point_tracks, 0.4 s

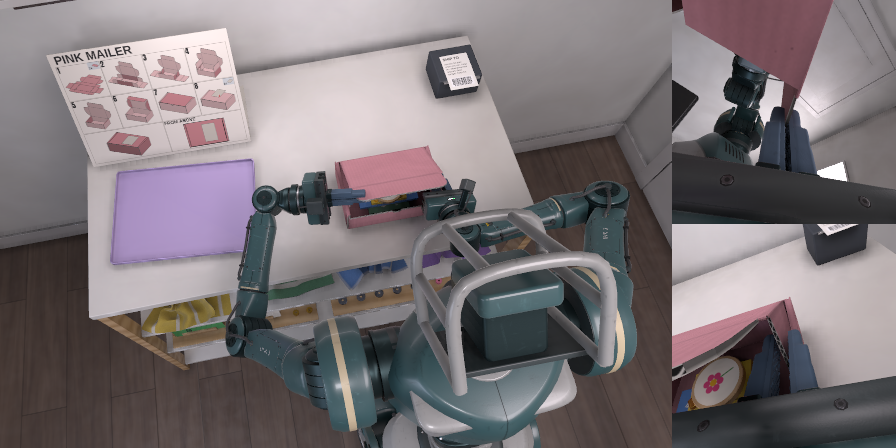R 238 -109 1279, -15 -68 72, 99 -11 11, 10. L 53 -61 1179, 99 -5 -15, -12 -85 -52, 2. Base. Camera 2032, -2 -41 -91
0: (450.7, 210.3, 1.193)
1: (429.1, 177.6, 1.277)
2: (441.3, 176.4, 1.281)
10: (305.6, 198.2, 1.197)
11: (358.8, 190.8, 1.174)
12: (359.7, 199.5, 1.185)
base: (0.000, 0.000, 0.000)

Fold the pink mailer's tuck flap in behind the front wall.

0: (452.0, 211.6, 1.191)
1: (427.5, 179.1, 1.274)
2: (443.7, 177.2, 1.279)
10: (305.6, 198.2, 1.197)
11: (358.8, 191.3, 1.174)
12: (359.6, 199.3, 1.184)
